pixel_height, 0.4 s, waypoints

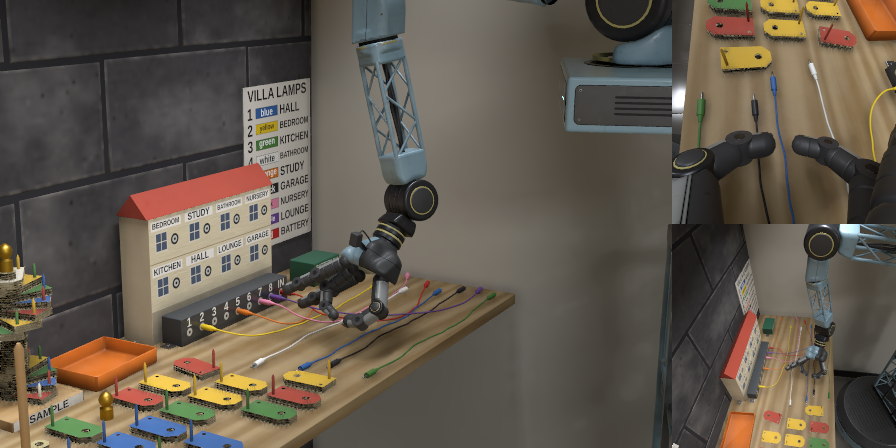R 6 646 1911, -51 76 -41, -73 -13 67, 17, tips 0 -21 158, 30 124 158, 0 19 160, -30 122 159. Base. Camera 709, 0 23 97, 100 0 0

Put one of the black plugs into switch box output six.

R346330052499480499499t500500500i500501499m500500500r500503497 B500500500
